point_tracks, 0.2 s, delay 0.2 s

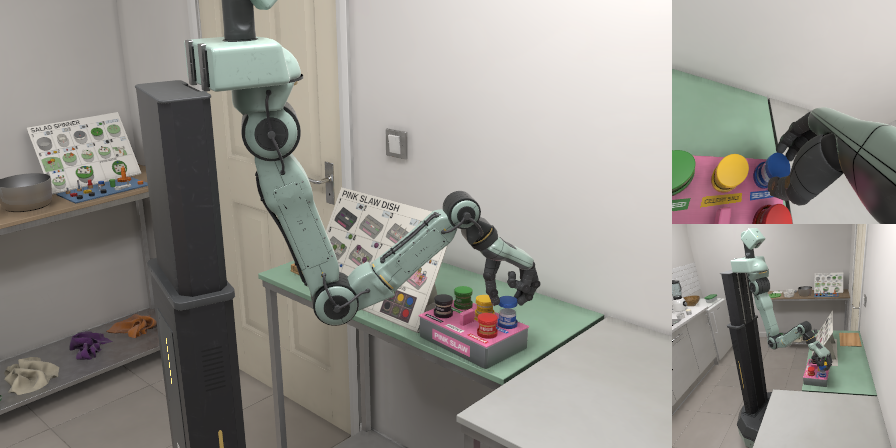R 401 170 1771, 4 94 33, 99 -8 12, 38, tips 20 26 149, 31 84 150, 8 83 150, -14 50 72. Base. Camera 891, -4 -94 -33
0: (509.5, 247.7, 1.732)
1: (495.5, 297.1, 1.767)
2: (519.5, 294.7, 1.775)
3: (0.020, 0.026, 0.149)
4: (0.031, 0.084, 0.150)
5: (0.008, 0.083, 0.150)
6: (-0.014, 0.050, 0.072)
base: (0.000, 0.000, 0.000)

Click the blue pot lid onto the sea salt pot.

0: (509.7, 251.3, 1.733)
1: (498.8, 300.1, 1.771)
2: (516.6, 298.3, 1.776)
3: (0.020, 0.032, 0.148)
4: (0.030, 0.082, 0.149)
5: (0.008, 0.079, 0.149)
6: (-0.014, 0.049, 0.072)
